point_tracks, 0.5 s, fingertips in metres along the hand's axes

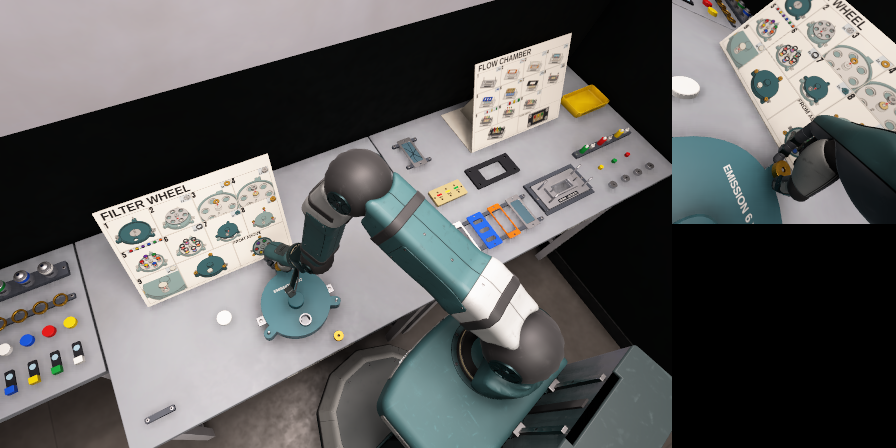R -158 118 1111, -9 48 88, -78 -58 24, 5, tips 7 32 123, 21 60 125, 7 44 70. Base. Camera 1943, 9 -47 -88
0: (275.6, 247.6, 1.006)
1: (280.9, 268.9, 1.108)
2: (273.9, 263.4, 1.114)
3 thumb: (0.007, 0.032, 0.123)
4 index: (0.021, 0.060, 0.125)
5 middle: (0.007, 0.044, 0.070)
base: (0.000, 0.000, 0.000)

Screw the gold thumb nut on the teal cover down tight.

0: (276.6, 246.1, 1.008)
1: (283.0, 268.5, 1.109)
2: (273.6, 260.9, 1.117)
3 thumb: (0.019, 0.026, 0.124)
4 index: (0.015, 0.067, 0.125)
base: (0.000, 0.000, -0.001)
